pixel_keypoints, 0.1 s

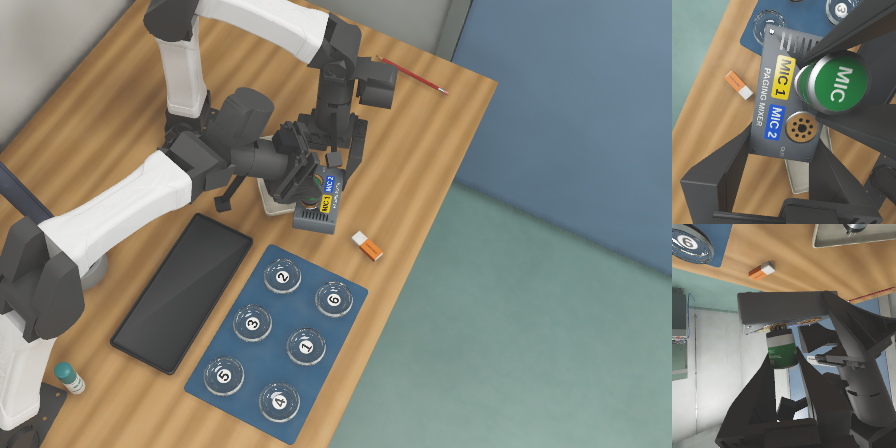R -39 -60 1121, 79 8 61, -32 -80 51, 31. L -23 -74 1200, -11 73 68, -99 -16 1, 70. Camera 1147, 9 -47 -88

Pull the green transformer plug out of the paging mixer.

R409429500478457500470424498 L494348500463428500508440501
